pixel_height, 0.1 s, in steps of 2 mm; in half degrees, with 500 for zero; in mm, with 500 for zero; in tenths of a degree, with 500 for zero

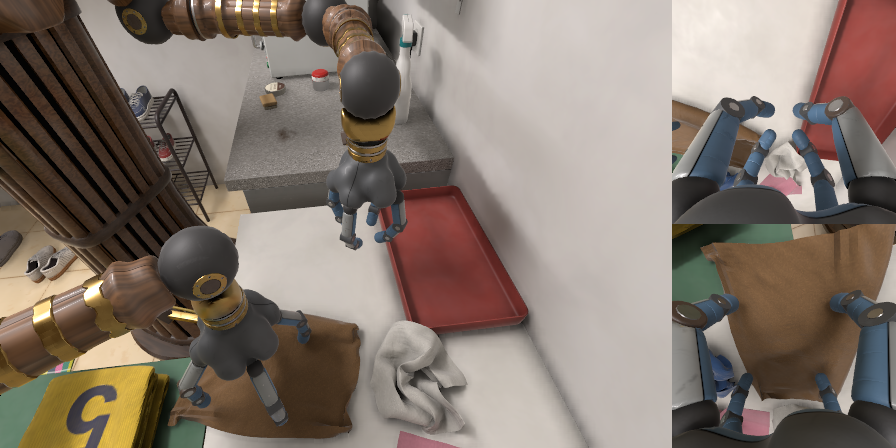R -168 556 183, -1 100 -6, 83 5 56, 165, tips 0 -92 179, 93 0 179, 0 93 179, -93 0 179. L 33 462 408, 0 100 -1, 50 1 87, 43, tips 0 31 179, 32 0 179, 0 -31 179, -32 0 179. Base. Camera 1419, -4 74 68, 100 5 0

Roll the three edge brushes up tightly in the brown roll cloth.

R254363434497500501501t500500500i499500500m500500500r499499500 L364228478500500500501t500500500i500500501m500500500r500500500 B500500500
